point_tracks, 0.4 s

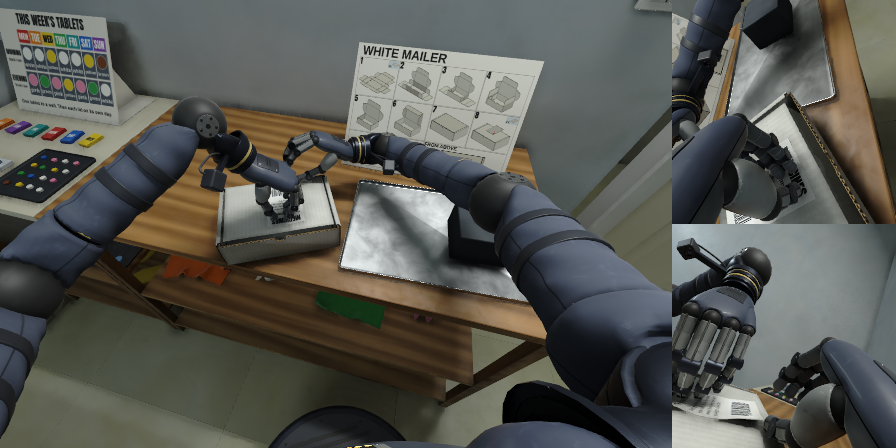R -92 -121 638, -80 57 19, -55 -59 -60, 26, tips 15 24 125, 21 66 126, 4 66 125, -12 66 121, -28 68 109. L -112 -19 578, -9 65 75, -98 9 -20, 10, tips 15 -34 124, 21 -58 126, 4 -59 125, -13 -60 122, -27 -62 109. Base. Head -14 50. Camera 516, 0 -64 -77
0: (337.0, 135.6, 0.615)
1: (300.3, 176.1, 0.651)
2: (287.2, 161.6, 0.624)
3: (0.015, 0.024, 0.125)
4: (0.021, 0.066, 0.126)
5: (0.004, 0.066, 0.125)
6: (-0.012, 0.066, 0.121)
7: (-0.028, 0.068, 0.109)
10: (275.7, 165.8, 0.488)
11: (272.1, 214.1, 0.575)
12: (287.0, 212.8, 0.581)
13: (0.015, -0.034, 0.124)
14: (0.021, -0.058, 0.126)
15: (0.004, -0.059, 0.125)
16: (-0.013, -0.060, 0.122)
17: (-0.027, -0.062, 0.109)
base: (0.000, 0.000, 0.000)
head: (-0.246, 0.873)

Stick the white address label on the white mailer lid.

0: (354.1, 127.9, 0.596)
1: (314.4, 167.5, 0.642)
2: (300.5, 150.2, 0.612)
4: (0.021, 0.070, 0.126)
5: (0.004, 0.070, 0.125)
6: (-0.012, 0.071, 0.121)
7: (-0.028, 0.073, 0.109)
10: (276.7, 170.0, 0.497)
11: (270.3, 217.5, 0.582)
12: (288.9, 216.0, 0.590)
14: (0.021, -0.068, 0.128)
15: (0.003, -0.064, 0.128)
head: (-0.245, 0.873)
